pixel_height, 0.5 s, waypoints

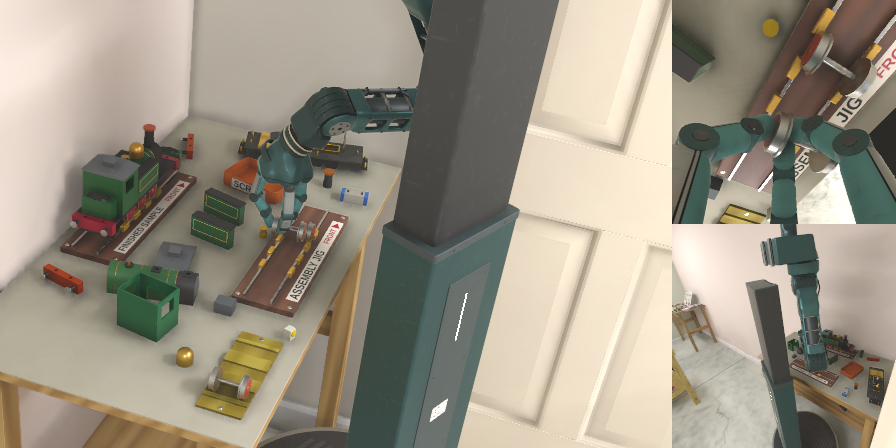R 17 933 1499, 1 100 -3, 96 -2 -28, 7, tips 0 -16 152, 8 5 152, -9 5 152. Base. Camera 1013, 7 52 85, 99 -12 0

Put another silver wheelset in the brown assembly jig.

R282227056503504501493t500511495i486493492m513491492 B500500501
